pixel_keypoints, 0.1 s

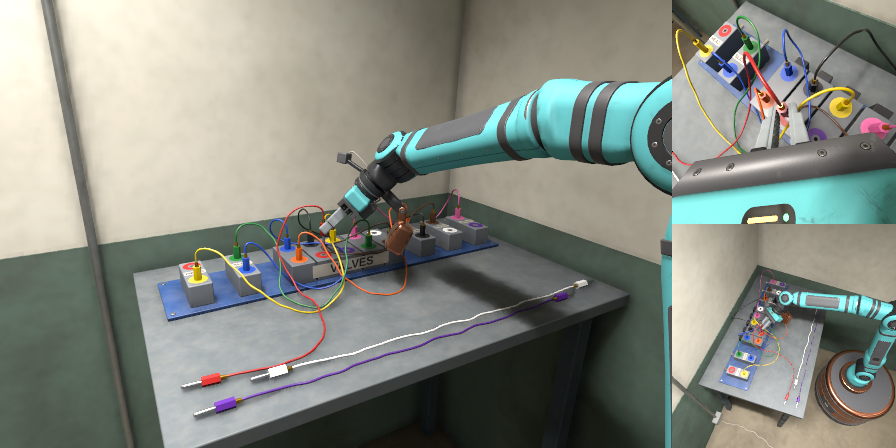R -19 5 993, -68 63 37, 23 -30 93, 14. Base. Camera 452, 0 -95 -32

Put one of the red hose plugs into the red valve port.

R527463507490517513491512500 B500500500
